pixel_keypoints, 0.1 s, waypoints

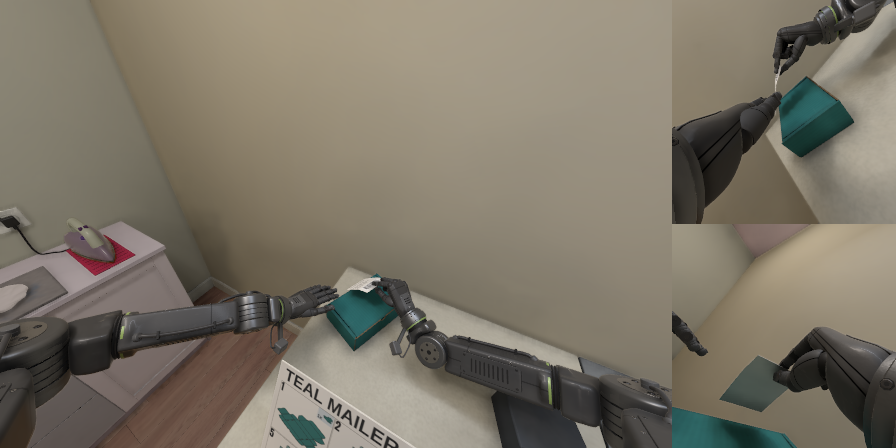R 111 172 634, -56 -10 82, -4 -99 -15, 0, tips 12 35 104, 14 42 105, 5 38 52, -9 36 47, -18 35 43. L -59 255 609, 22 69 69, -73 59 -36, 25, tips 46 -87 62, 23 -120 81, 4 -129 86, -14 -121 82, -33 -104 72. Base. Camera 1453, 0 -83 -56

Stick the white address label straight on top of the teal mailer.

R573615504538597505538583502t505518492i504478488m500500501r500500500l501499501 L464608502473646504484631499i500500500m500501500r500501501l500501500 B500500500
